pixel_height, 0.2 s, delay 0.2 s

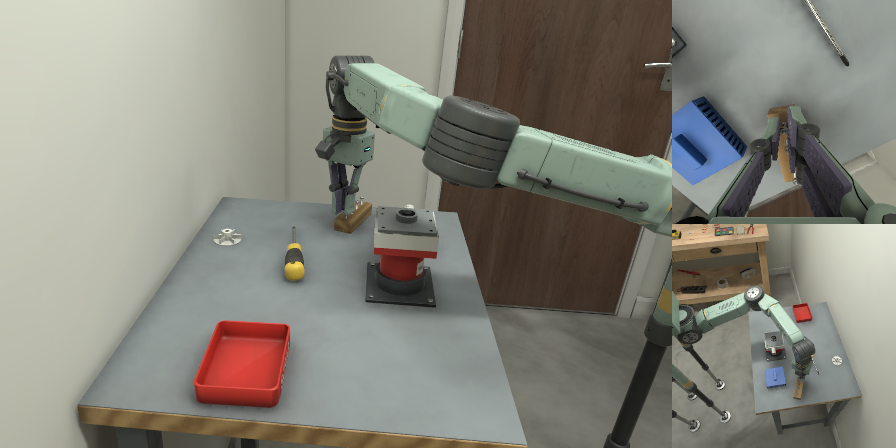R 34 417 968, 0 100 0, -80 0 60, 8. Base. Camera 473, 2 43 90, 100 -4 0

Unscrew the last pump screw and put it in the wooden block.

R344204054500500500507 B500500500
